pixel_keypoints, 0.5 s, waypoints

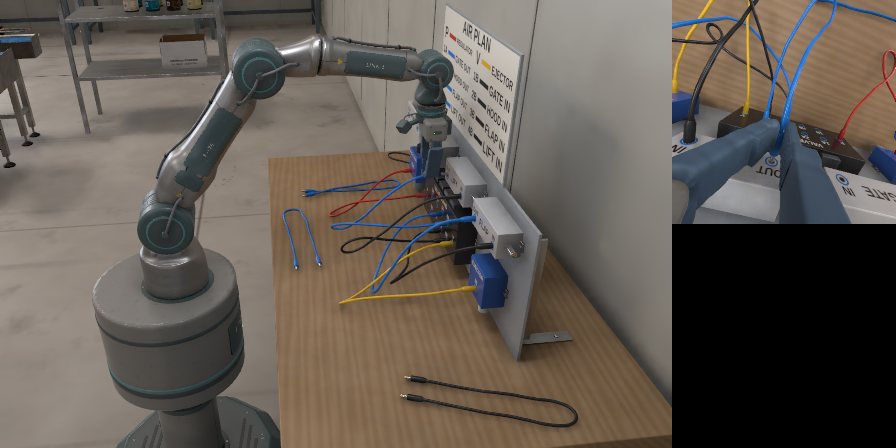R 221 -121 1455, 4 87 50, -11 -49 86, 8. Base. Camera 1663, -1 -87 -50

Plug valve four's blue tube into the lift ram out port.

R595355503594428505592422500 B500500500
